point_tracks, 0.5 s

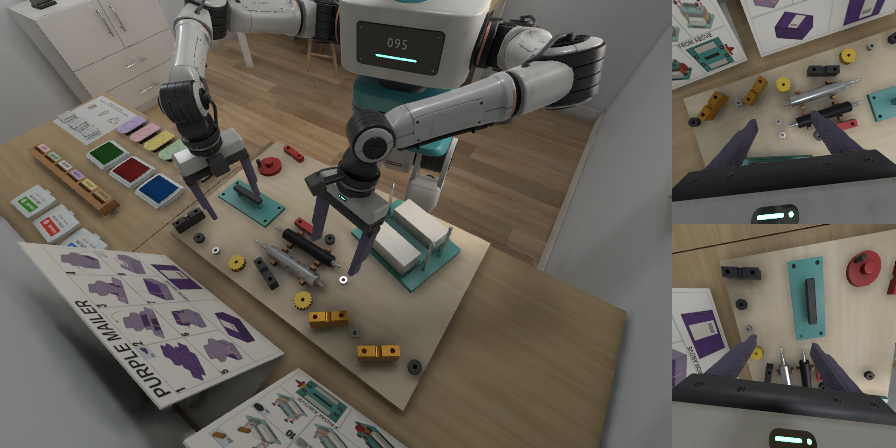R -238 -53 722, 6 58 81, 80 -51 31, 100. L -2 55 626, -20 71 67, -69 -59 42, 100. Base. Camera 681, -5 -59 -81
0: (214.2, 162.4, 0.625)
1: (209.6, 213.2, 0.703)
2: (255.9, 188.3, 0.741)
10: (347.2, 206.0, 0.545)
11: (314.5, 232.4, 0.651)
12: (355.0, 269.4, 0.601)
base: (0.000, 0.000, 0.000)

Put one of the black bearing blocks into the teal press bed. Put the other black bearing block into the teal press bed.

0: (159.9, 167.7, 0.672)
1: (161.9, 216.4, 0.747)
2: (206.2, 190.3, 0.790)
10: (282.7, 212.2, 0.594)
11: (256.0, 236.8, 0.691)
12: (283.4, 275.3, 0.633)
